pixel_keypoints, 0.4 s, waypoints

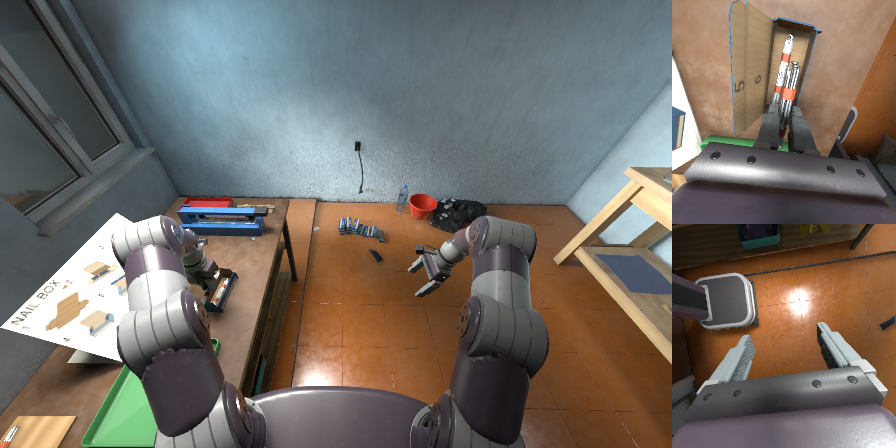R 282 201 845, -42 66 62, -3 -69 72, 88. L -439 214 838, -2 73 69, 100 7 -4, 18. Base. Camera 846, 0 -72 -69

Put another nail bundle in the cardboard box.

R602555500583605500575565500 L368552542383583539375583539 B500500500
